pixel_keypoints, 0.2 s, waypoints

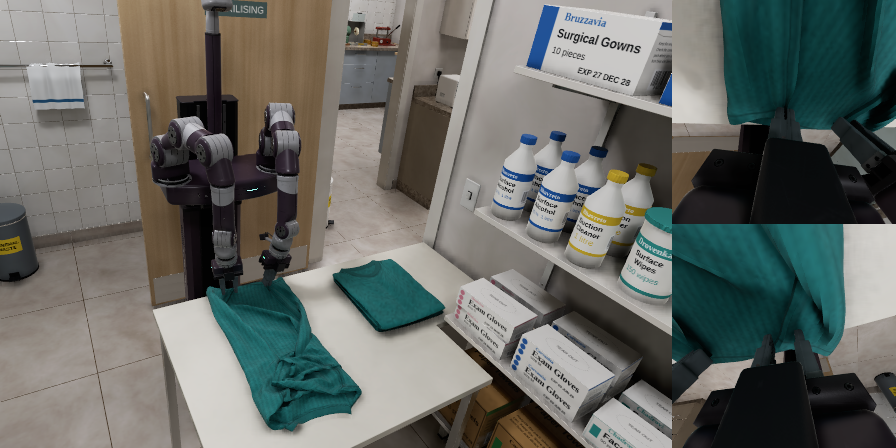R -363 221 1572, -7 81 59, -94 14 -30, 30. L -241 201 1617, -36 83 43, -78 -1 -63, 2. Base. Camera 1815, 10 -87 -48

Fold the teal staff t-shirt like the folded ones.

R393556503402595501387598502 L443542502430583502432583498 B500500500
